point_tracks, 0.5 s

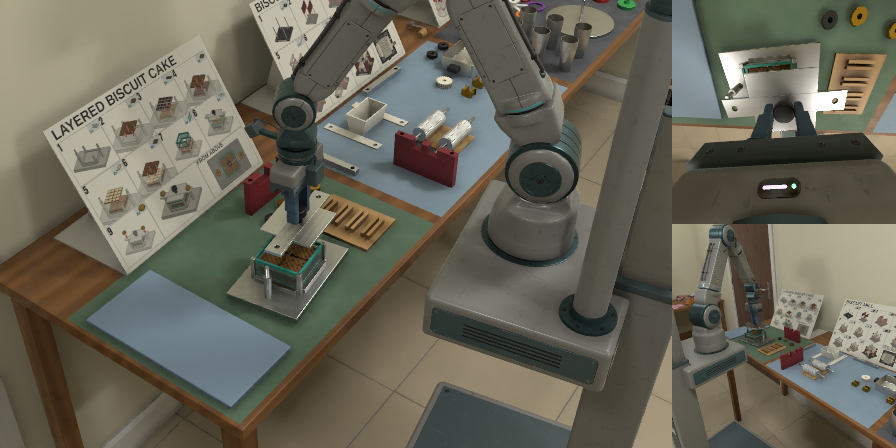R -67 -23 1645, -1 76 65, 45 -58 69, 29. Base. Camera 1982, 1 -77 -64
0: (295.9, 154.8, 1.567)
1: (290.5, 217.7, 1.628)
2: (303.7, 202.0, 1.661)
base: (0.000, 0.000, 0.000)

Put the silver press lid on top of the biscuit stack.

0: (285.0, 169.3, 1.564)
1: (283.7, 227.0, 1.634)
2: (289.2, 220.5, 1.648)
